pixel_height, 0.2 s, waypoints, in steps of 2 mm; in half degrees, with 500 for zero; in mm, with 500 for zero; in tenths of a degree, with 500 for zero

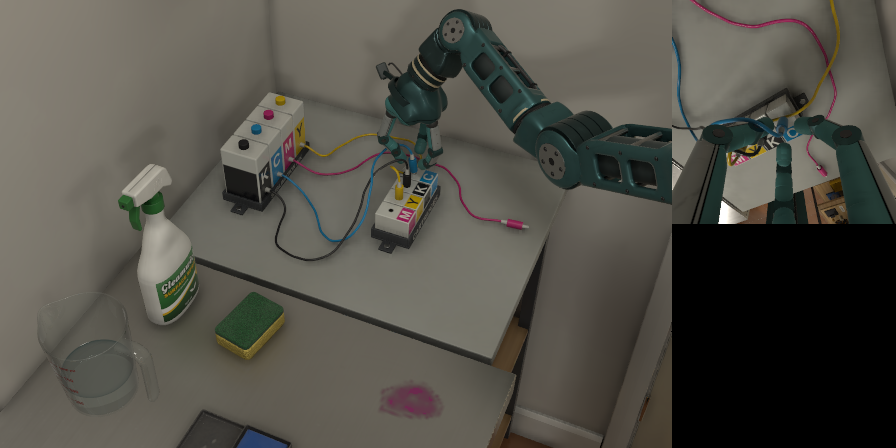R 109 1014 1194, 1 100 0, 100 -1 8, 27, tips 0 -22 152, 19 11 153, -19 11 153. Base. Camera 1960, -2 70 71, 100 2 0

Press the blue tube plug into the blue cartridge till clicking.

R414153473501500502500t500500500i500500499m500500500 B500500500
